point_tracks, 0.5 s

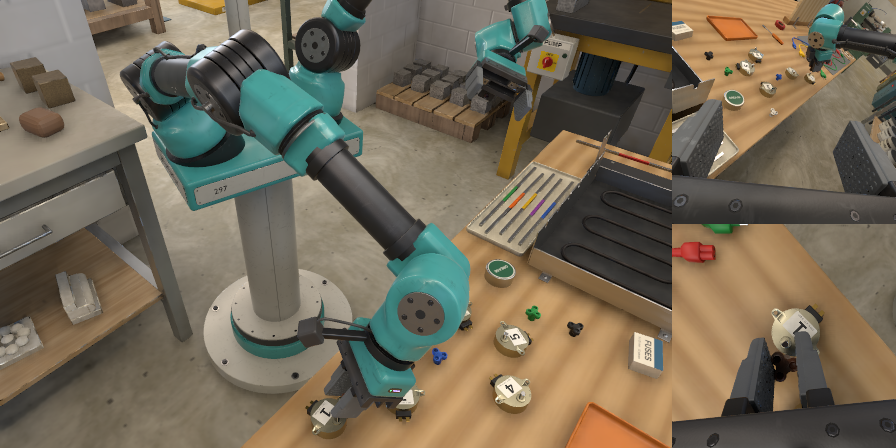R 10 225 625, -49 75 44, -30 -62 73, 21. L 307 -235 908, -18 77 -62, -92 -36 -18, 94. Camera 1444, 0 -77 -64
0: (393.7, 337.2, 0.572)
1: (348.1, 411.5, 0.610)
2: (338.3, 383.6, 0.640)
10: (496.5, 62.2, 0.982)
11: (471.8, 85.8, 0.898)
12: (523.8, 110.1, 0.918)

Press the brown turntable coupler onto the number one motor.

0: (382.2, 343.8, 0.574)
1: (334.9, 409.9, 0.619)
2: (330.4, 395.8, 0.634)
10: (496.4, 62.2, 0.982)
11: (471.8, 85.8, 0.898)
12: (523.8, 110.1, 0.918)
